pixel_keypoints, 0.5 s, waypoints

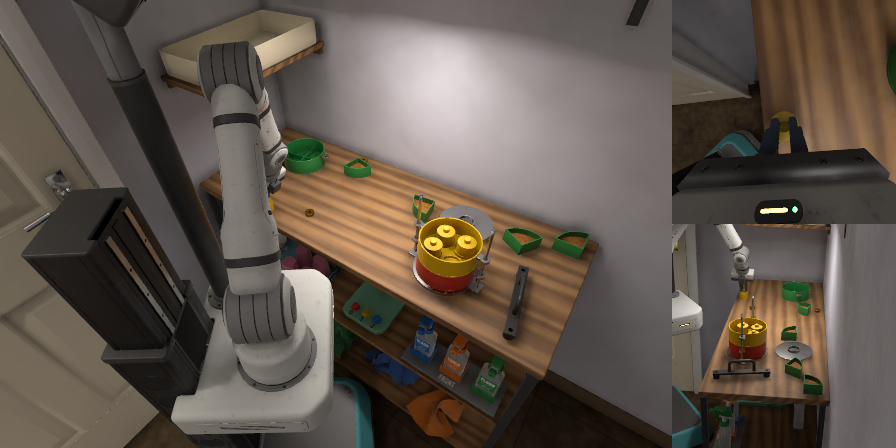R -226 -86 1196, -25 49 84, 64 -57 52, 13. Base. Camera 810, -7 -71 -70

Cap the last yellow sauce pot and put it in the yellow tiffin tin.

R432430509425465511430460505 B500500500
